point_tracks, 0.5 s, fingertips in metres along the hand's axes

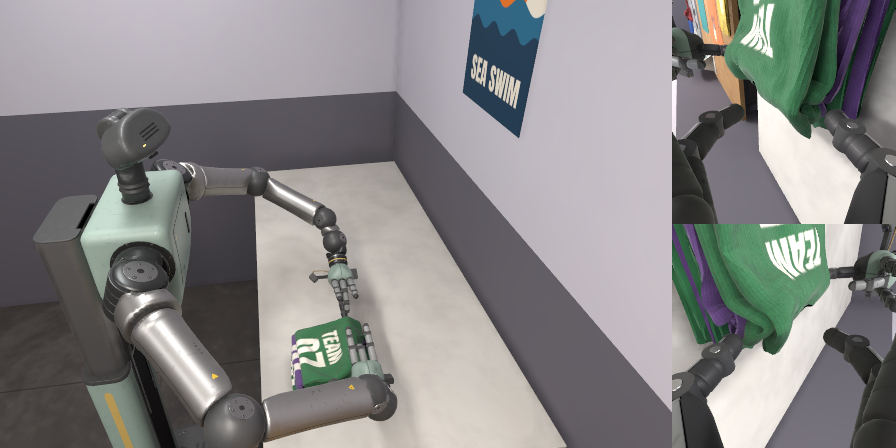R 63 367 1254, -12 -4 99, -9 -99 -5, 69, tips 0 -45 145, 23 98 133, 0 41 146, -23 101 130. L 29 261 1441, 14 88 -45, -5 47 88, 68, tips 0 45 145, 23 -102 130, 0 -41 147, -23 -103 129. Base. Camera 1939, -1 -84 -54
0: (368.0, 381.3, 1.135)
1: (360.7, 381.2, 1.256)
2: (357.7, 347.8, 1.251)
3 thumb: (0.000, -0.045, 0.145)
4 index: (0.023, 0.098, 0.133)
5 middle: (0.000, 0.041, 0.146)
6 ring: (-0.023, 0.101, 0.130)
10: (338.9, 273.3, 1.495)
11: (343.7, 315.0, 1.480)
12: (345.8, 305.9, 1.402)
13 thumb: (0.000, 0.045, 0.145)
14 index: (0.023, -0.102, 0.130)
15 middle: (0.000, -0.041, 0.147)
16 ring: (-0.023, -0.103, 0.129)
base: (0.000, 0.000, 0.000)

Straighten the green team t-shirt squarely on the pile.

0: (367.2, 378.7, 1.143)
1: (360.0, 378.4, 1.264)
2: (357.1, 346.2, 1.260)
3 thumb: (0.000, -0.043, 0.145)
4 index: (0.023, 0.102, 0.130)
6 ring: (-0.023, 0.103, 0.128)
10: (339.2, 276.4, 1.487)
11: (344.1, 318.2, 1.470)
12: (346.2, 309.6, 1.395)
13 thumb: (0.000, 0.043, 0.145)
14 index: (0.023, -0.103, 0.128)
16 ring: (-0.023, -0.102, 0.129)
